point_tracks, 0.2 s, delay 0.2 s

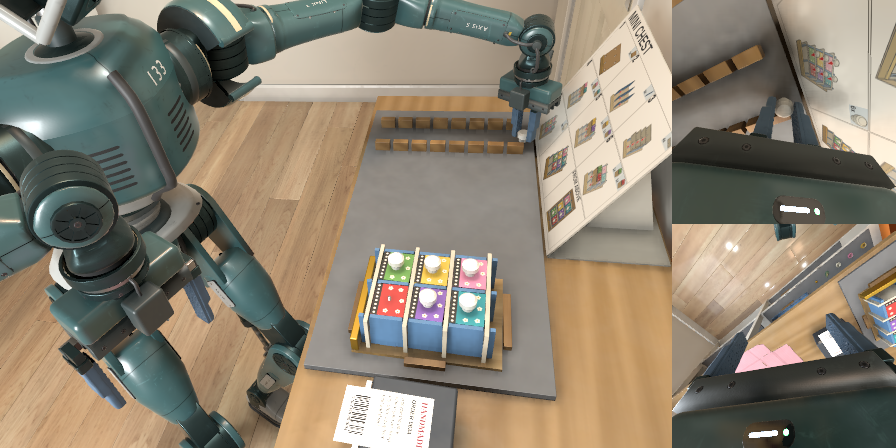R -182 132 551, 11 73 68, 60 -60 54, 110. L 393 -191 1107, 12 73 67, 67 43 -60, 23. Base. Camera 706, -11 -73 -68
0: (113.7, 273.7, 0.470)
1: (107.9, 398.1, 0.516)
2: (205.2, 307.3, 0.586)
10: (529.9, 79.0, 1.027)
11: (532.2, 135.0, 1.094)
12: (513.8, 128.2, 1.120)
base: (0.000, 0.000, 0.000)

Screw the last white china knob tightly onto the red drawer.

0: (113.4, 273.6, 0.470)
1: (107.7, 398.1, 0.516)
2: (205.0, 307.2, 0.586)
10: (535.7, 36.7, 0.969)
11: (535.5, 97.9, 1.039)
12: (520.5, 93.1, 1.059)
